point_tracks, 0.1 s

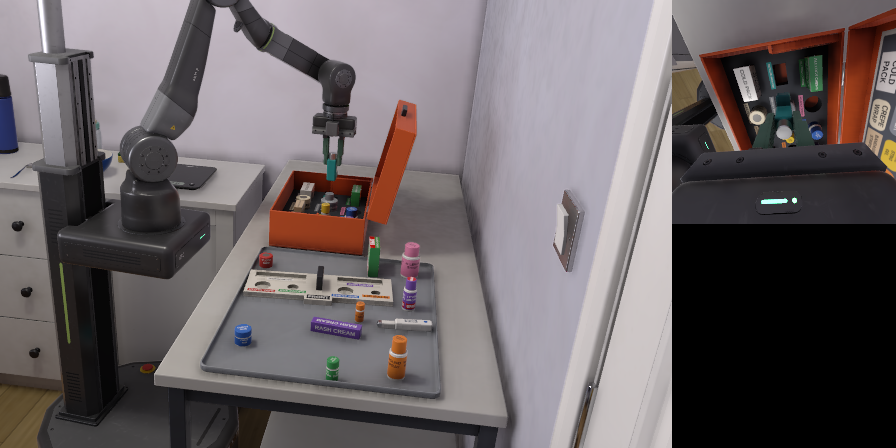R -9 -172 1764, -6 93 38, 98 12 -14, 25. Camera 1511, 6 -92 -38
0: (334.2, 115.4, 1.719)
1: (323.6, 158.4, 1.768)
2: (339.8, 160.2, 1.761)

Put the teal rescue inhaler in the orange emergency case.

0: (334.3, 121.6, 1.761)
1: (324.5, 163.7, 1.809)
2: (339.1, 165.0, 1.805)
